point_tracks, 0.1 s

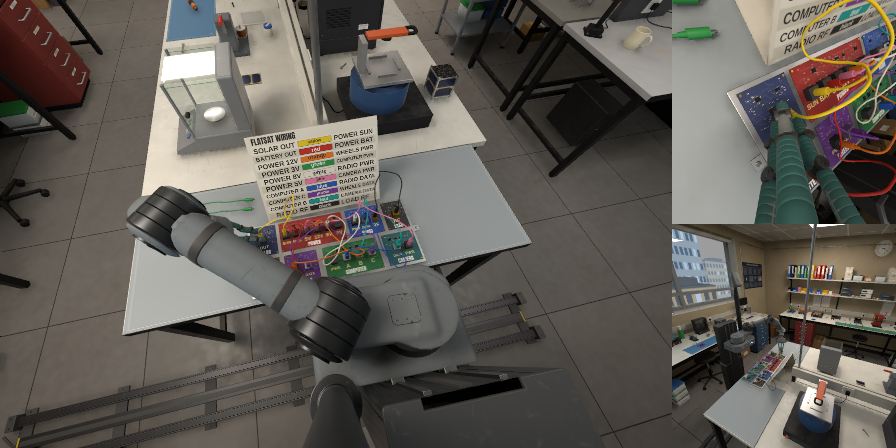R -260 44 866, 45 10 89, 68 -68 -27, 21. Base. Camera 1709, 0 -46 -89
0: (226.1, 234.0, 0.760)
1: (252.2, 240.5, 0.871)
2: (259.8, 232.2, 0.860)
base: (0.000, 0.000, 0.000)

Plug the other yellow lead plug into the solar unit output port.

0: (224.5, 234.0, 0.754)
1: (250.6, 241.0, 0.867)
2: (259.2, 231.4, 0.854)
